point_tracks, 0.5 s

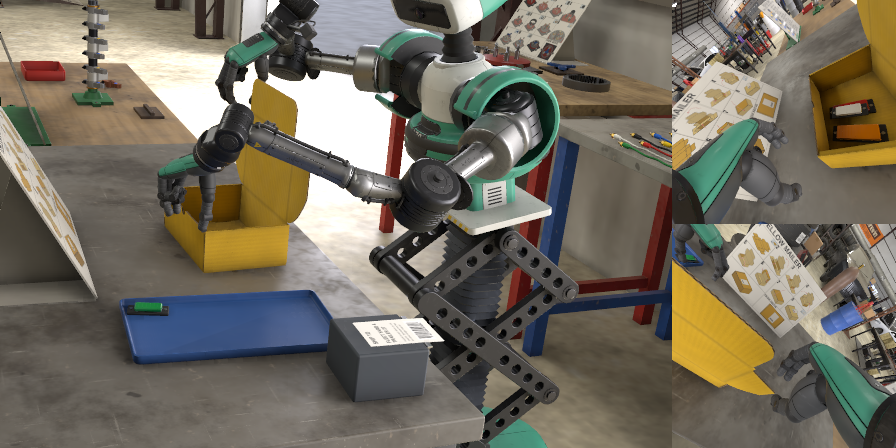R -189 -253 1957, -14 88 45, -90 7 -43, 28, tips 15 26 124, 23 68 125, 6 69 125, -10 40 66, -21 40 59. L -254 -15 1661, -14 91 39, 74 36 -56, 62, tips 14 -8 124, 24 -85 126, 6 -86 125, -10 -40 66, -21 -39 60. Base. Camera 688, 9 -94 -34
0: (247.6, 40.7, 1.902)
1: (252.7, 97.8, 1.967)
2: (230.4, 98.3, 1.946)
3: (0.015, 0.026, 0.124)
4: (0.023, 0.068, 0.125)
5: (0.006, 0.069, 0.125)
6: (-0.010, 0.040, 0.066)
7: (-0.021, 0.040, 0.059)
10: (192.8, 149.0, 1.613)
11: (202.8, 223.2, 1.637)
12: (171.4, 206.1, 1.684)
13: (0.014, -0.008, 0.124)
14: (0.024, -0.085, 0.126)
15: (0.006, -0.086, 0.125)
16: (-0.010, -0.040, 0.066)
17: (-0.021, -0.039, 0.060)
base: (0.000, 0.000, 0.000)

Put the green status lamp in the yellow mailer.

0: (247.7, 40.8, 1.902)
1: (252.7, 97.8, 1.967)
2: (230.5, 98.3, 1.946)
5: (0.007, 0.068, 0.125)
6: (-0.010, 0.041, 0.066)
7: (-0.022, 0.039, 0.059)
10: (176.0, 161.2, 1.551)
11: (193.8, 236.1, 1.583)
12: (149.0, 224.6, 1.605)
13: (0.015, -0.008, 0.124)
14: (0.024, -0.086, 0.126)
